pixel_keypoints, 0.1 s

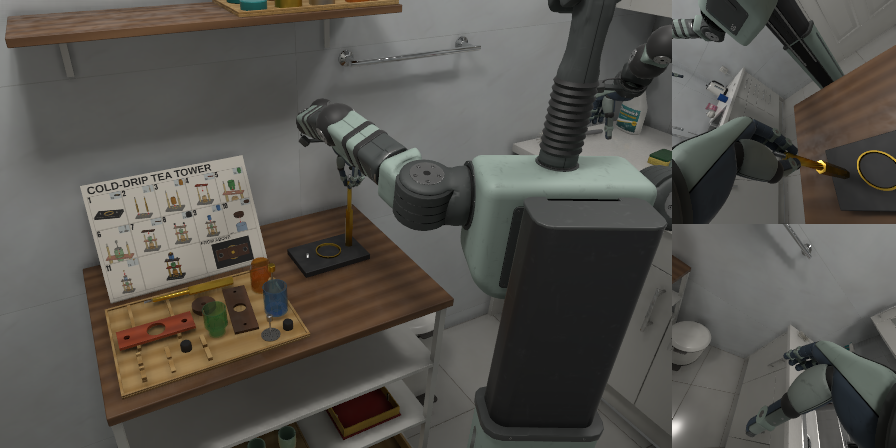R 609 -224 1242, 0 86 52, 1 -52 86, 81, tips 13 -10 103, 18 89 104, 3 90 105, -11 90 102. L 35 -109 1448, -1 85 52, -83 -30 47, 3, tips 13 -32 104, 20 -46 105, 5 -49 104, -8 -36 47. Base. Camera 879, 0 -85 -52

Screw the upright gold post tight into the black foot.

R775277500 L514376500511436500513440500t499489496i499505498m500504498r500501501 B500500500
